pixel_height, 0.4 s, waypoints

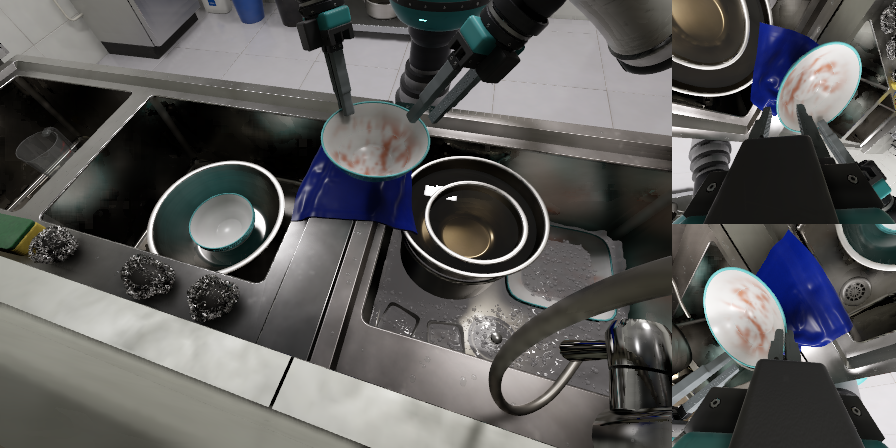R -14 343 437, 17 92 -35, -48 39 79, 2. L 110 331 392, -48 88 6, -82 -42 -38, 36. Camera 727, -8 85 52, 100 9 0

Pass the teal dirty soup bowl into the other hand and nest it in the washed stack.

R316104385499500500498 L466098428500500501543
